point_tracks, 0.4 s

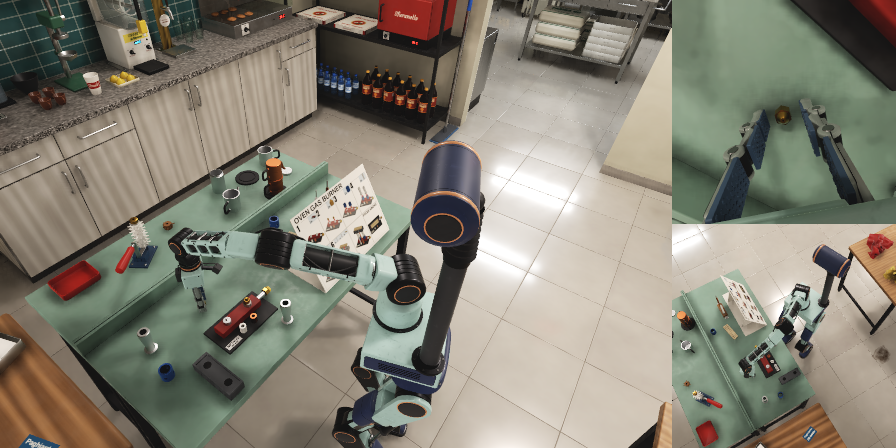R -456 263 1468, -2 75 67, 26 65 -72, 40. Base. Camera 1199, 1 -75 -66
0: (193.7, 276.9, 1.389)
1: (200.5, 293.5, 1.490)
2: (201.2, 307.2, 1.447)
base: (0.000, 0.000, 0.000)

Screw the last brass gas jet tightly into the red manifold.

0: (193.8, 277.1, 1.389)
1: (200.8, 298.1, 1.477)
2: (201.0, 302.9, 1.462)
